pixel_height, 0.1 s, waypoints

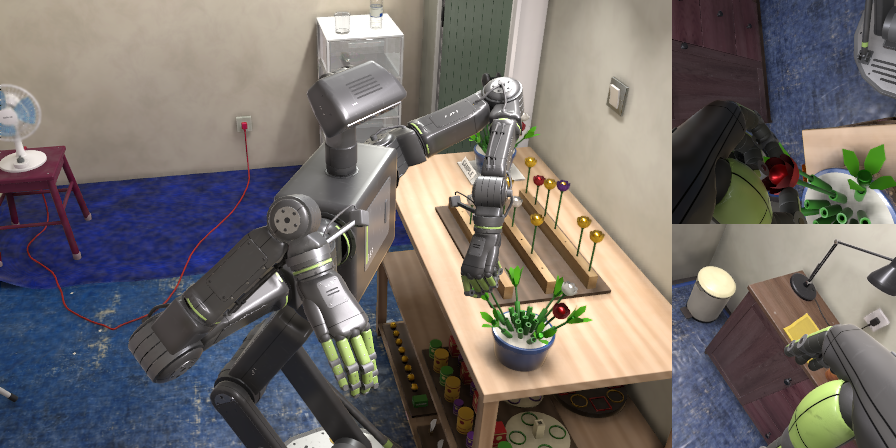R 3 715 766, -1 100 0, 57 0 -82, 96, tips 15 -12 123, 21 106 124, 4 106 125, -13 107 122, -28 104 102. L 320 948 1228, 44 90 1, 67 -34 67, 14, tips 17 -25 106, 18 -64 107, 6 -43 71, -10 -40 63, -22 -39 57. Base. Camera 1149, -1 53 85, 100 2 0

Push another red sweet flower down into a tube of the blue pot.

R345358433500500500500t500500500 L491294184501499500499t500499500i500501499m500500498r500500498l500500498 B500500500
